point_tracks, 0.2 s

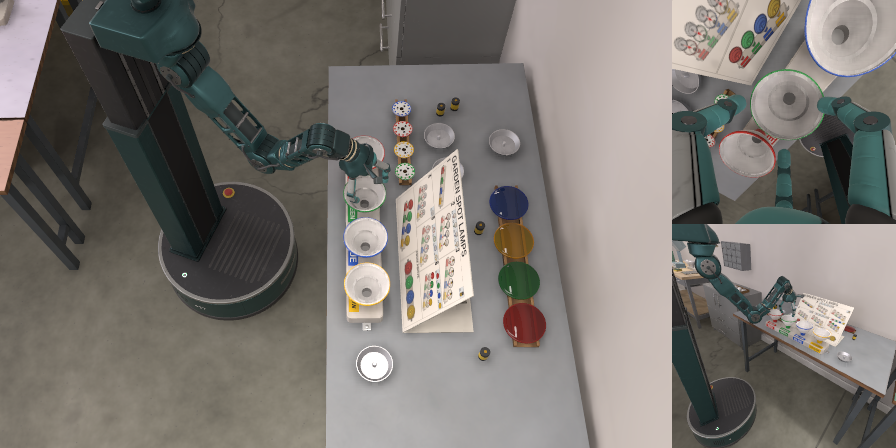R 76 -113 1825, 18 47 86, -98 18 11, 91, tips 0 -58 152, 45 26 153, -45 26 152. Base. Camera 1741, -3 -47 -88
0: (356.0, 157.6, 1.721)
1: (382.7, 178.1, 1.819)
2: (342.8, 185.6, 1.831)
3: (0.000, -0.058, 0.152)
4: (0.045, 0.026, 0.153)
5: (-0.045, 0.026, 0.152)
base: (0.000, 0.000, 0.000)

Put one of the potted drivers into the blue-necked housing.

0: (356.0, 157.7, 1.721)
1: (379.4, 178.9, 1.820)
2: (346.0, 185.0, 1.830)
3: (0.000, -0.050, 0.152)
4: (0.035, 0.020, 0.153)
5: (-0.035, 0.020, 0.152)
